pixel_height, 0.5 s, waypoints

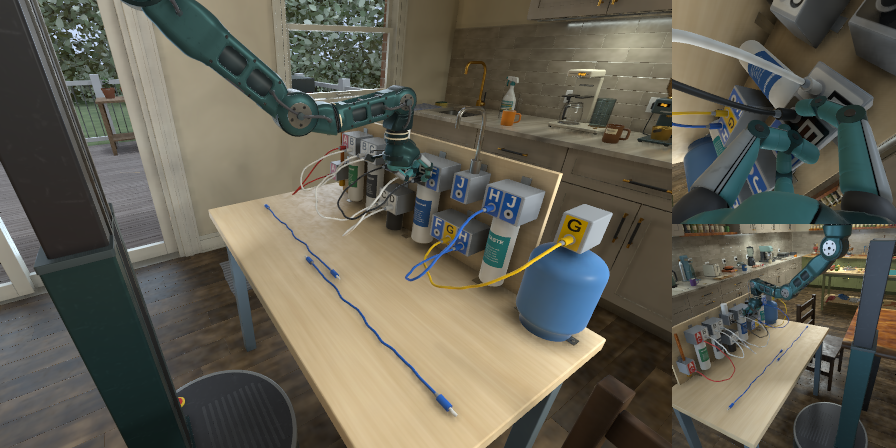R 231 330 909, 52 76 38, 62 -65 45, 34, tips 0 29 107, 21 12 149, -20 11 150. Base. Camera 579, 0 46 89, 100 0 0

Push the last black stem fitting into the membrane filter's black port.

R415178249500500500494t500500500i496498504m503498503 B500500500
